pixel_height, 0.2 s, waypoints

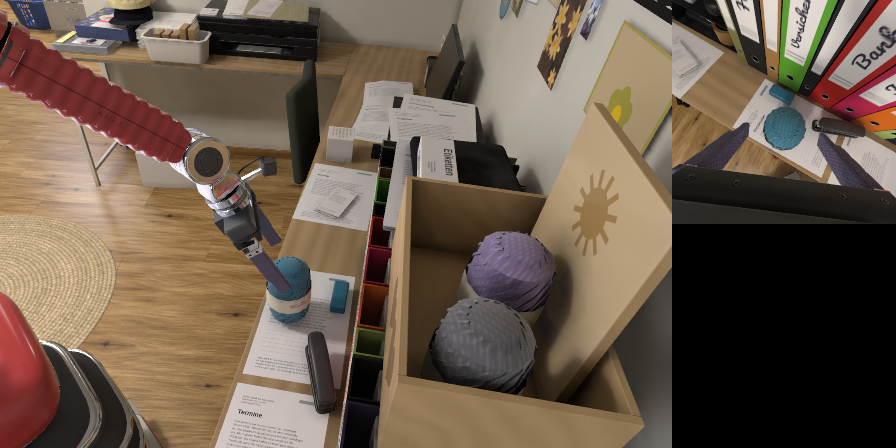R -68 620 627, 43 90 9, 23 -1 -97, 121. Camera 781, 5 64 77, 100 -7 0

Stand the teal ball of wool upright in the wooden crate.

R285271130500500500491
